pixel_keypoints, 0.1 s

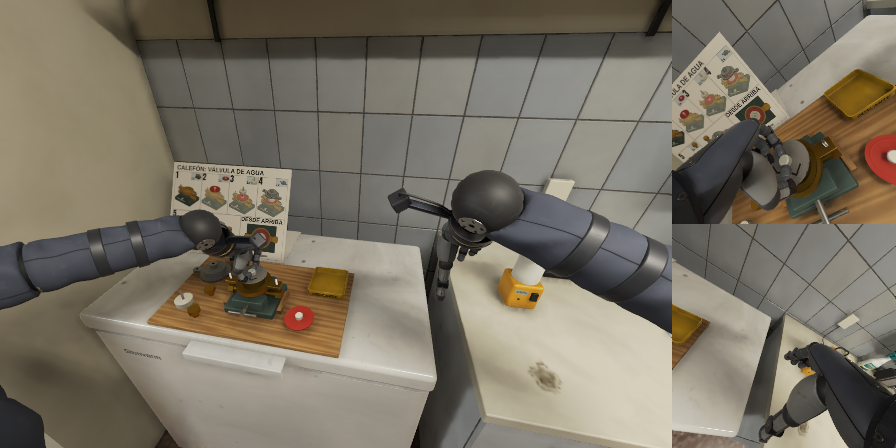R 201 89 496, 0 86 52, 40 -47 78, 96, tips 15 -12 123, 21 106 124, 4 106 125, -13 107 122, -28 104 102. L -212 125 668, 0 86 52, -18 51 -84, 5, tips 17 -31 106, 19 -58 108, 6 -43 68, -10 -41 60, -22 -40 54. Base. Camera 555, 0 -86 -52

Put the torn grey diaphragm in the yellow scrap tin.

R622486499 L407511499415575504417568495t500499499i501503498m500500500r500500500l500500500 B500500500
